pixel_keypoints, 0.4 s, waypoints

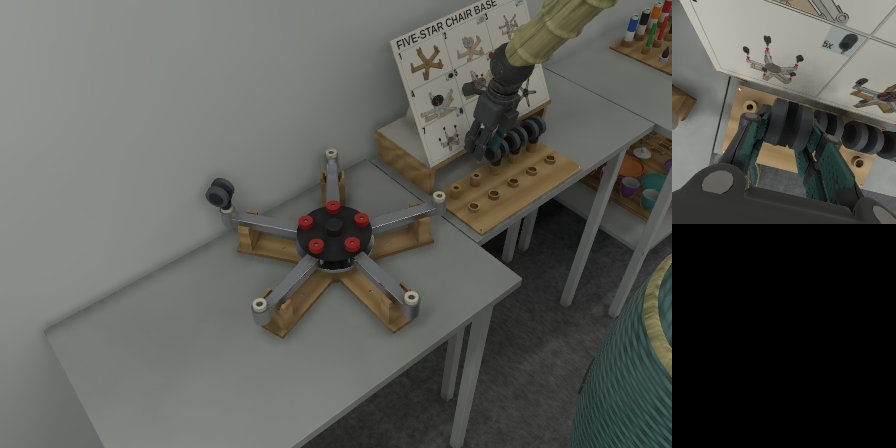R 337 -183 1438, -7 60 80, 80 -45 41, 41. Camera 1033, -4 -70 -71

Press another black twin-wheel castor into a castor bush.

R634303445612370452631358447
